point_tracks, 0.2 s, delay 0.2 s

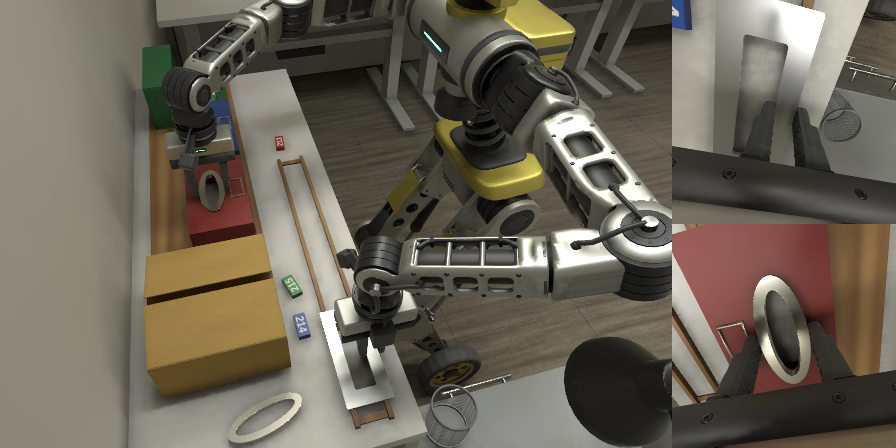R -238 -71 903, -2 67 74, -96 18 -19, 47. L 56 195 756, 0 68 73, 97 -19 18, 19. Base. Camera 711, 0 -68 -74
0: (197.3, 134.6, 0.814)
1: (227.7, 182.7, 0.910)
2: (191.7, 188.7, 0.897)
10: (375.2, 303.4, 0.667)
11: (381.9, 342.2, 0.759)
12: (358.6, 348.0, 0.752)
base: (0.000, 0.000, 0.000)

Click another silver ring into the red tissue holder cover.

0: (196.7, 133.1, 0.811)
1: (224.7, 181.6, 0.906)
2: (194.0, 186.8, 0.895)
10: (373.7, 304.0, 0.667)
11: (375.1, 344.1, 0.757)
12: (363.0, 347.1, 0.753)
